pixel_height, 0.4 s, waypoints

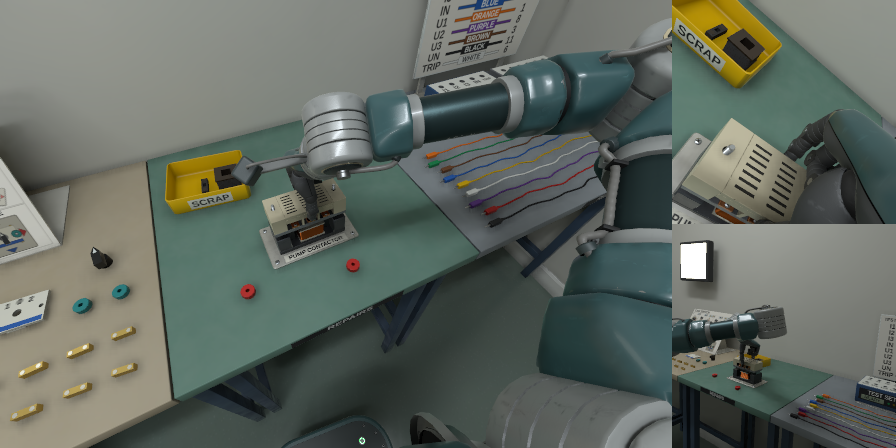R -58 382 356, 0 100 0, -43 0 90, 35, tips 16 13 125, 15 80 125, 6 45 63, -10 43 56, -22 42 51. Base. Camera 484, 0 78 62, 100 0 0

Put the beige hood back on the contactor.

R303192121500501500509t500492500i500507500m500499502r500499501l501499501 B500500500
